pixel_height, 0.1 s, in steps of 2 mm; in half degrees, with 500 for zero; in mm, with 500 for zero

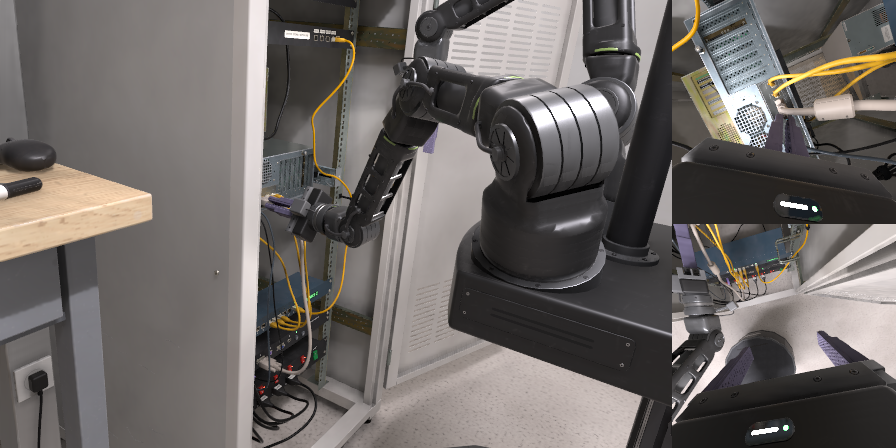R 204 223 1200, 0 100 0, 54 0 84, 110. L -116 377 1201, -74 7 67, -36 81 -47, 7. Camera 1111, 3 33 95, 100 -8 0

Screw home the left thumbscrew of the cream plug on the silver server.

R417150444500500500500 L272203367500500500515
